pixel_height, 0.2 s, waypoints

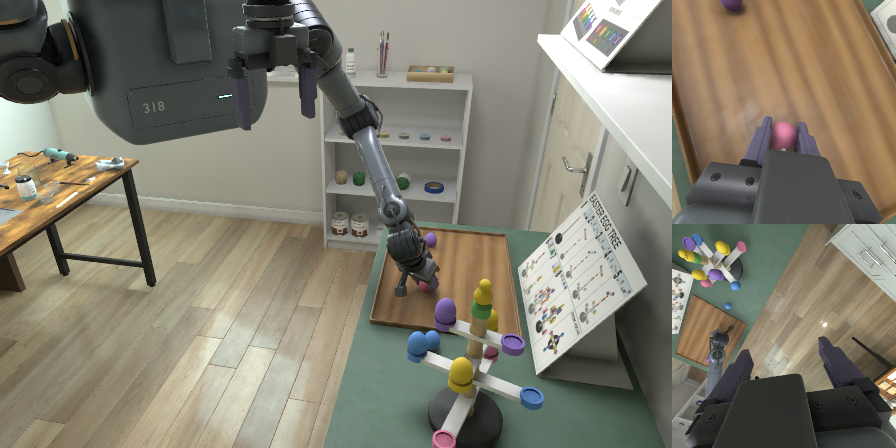R -90 215 734, 0 100 0, -85 0 -52, 94. L 232 787 1107, 39 82 42, 74 0 -67, 35. Base. Camera 816, -1 48 88, 100 1 0

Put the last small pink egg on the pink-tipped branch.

L426279037500500500486 B500500500
